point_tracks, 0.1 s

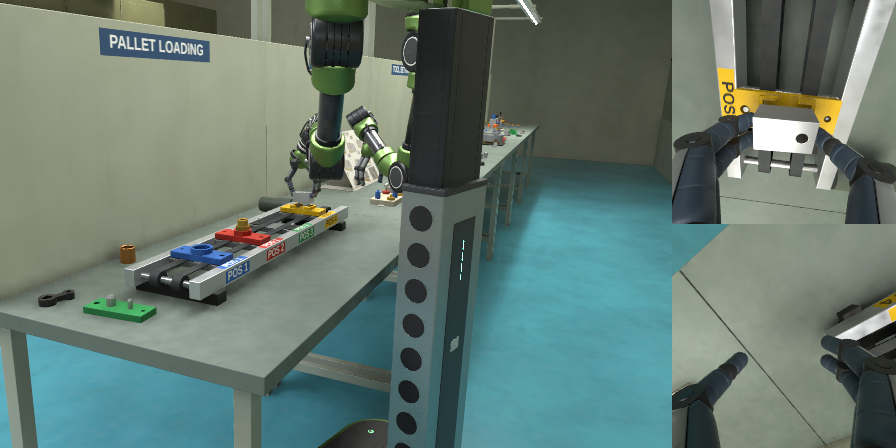R 128 -162 2133, -3 97 25, -76 14 -64, 80, tips 0 -49 145, 12 48 147, -12 48 147. L -112 -108 2000, 3 97 22, -93 -6 37, 58, tips 0 39 145, 12 -37 146, -12 -37 146. Base. Camera 525, 3 -97 -24
0: (371.3, 146.6, 2.103)
1: (379.2, 178.0, 2.164)
2: (359.8, 180.3, 2.101)
3: (0.000, -0.049, 0.145)
4: (0.012, 0.048, 0.147)
5: (-0.012, 0.048, 0.147)
10: (301.2, 157.3, 1.973)
11: (292.4, 191.5, 2.015)
12: (312.9, 192.4, 1.986)
13: (0.000, 0.039, 0.145)
14: (0.012, -0.037, 0.146)
15: (-0.012, -0.037, 0.146)
base: (0.000, 0.000, 0.000)

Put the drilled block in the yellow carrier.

0: (371.2, 146.6, 2.103)
1: (379.3, 177.9, 2.164)
2: (359.7, 180.3, 2.101)
3: (0.000, -0.050, 0.145)
10: (301.3, 159.0, 1.974)
11: (294.4, 193.2, 2.013)
12: (311.0, 194.0, 1.989)
13: (0.000, 0.021, 0.142)
14: (0.012, -0.022, 0.143)
15: (-0.012, -0.021, 0.143)
